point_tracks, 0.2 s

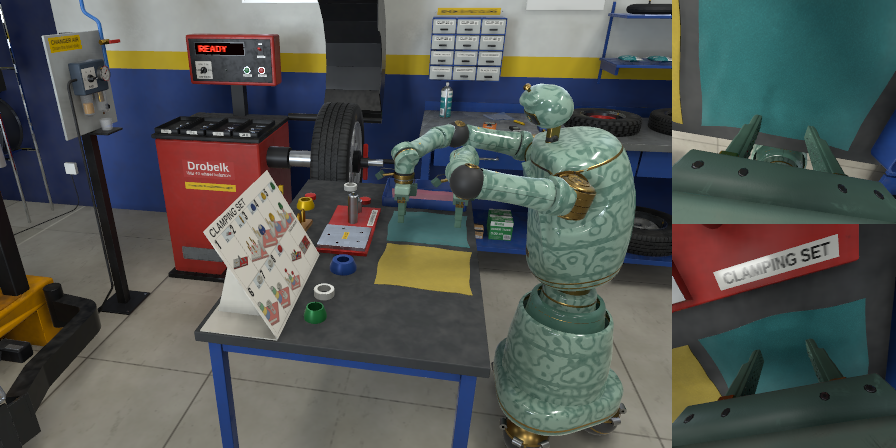R 225 -30 1711, 0 91 41, 22 -40 89, 60. L 407 -14 1674, 0 91 41, 22 -40 89, 60. Base. Camera 723, -1 -91 -41
0: (402.7, 180.8, 1.662)
1: (399.7, 218.7, 1.676)
2: (402.1, 209.8, 1.747)
10: (460.6, 184.8, 1.624)
11: (457.0, 214.0, 1.709)
12: (456.9, 223.6, 1.638)
base: (0.000, 0.000, 0.000)

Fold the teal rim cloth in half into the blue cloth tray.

0: (401.8, 186.7, 1.668)
1: (398.8, 224.5, 1.681)
2: (401.1, 215.3, 1.752)
10: (458.6, 190.2, 1.631)
11: (455.1, 219.1, 1.717)
12: (454.9, 228.8, 1.645)
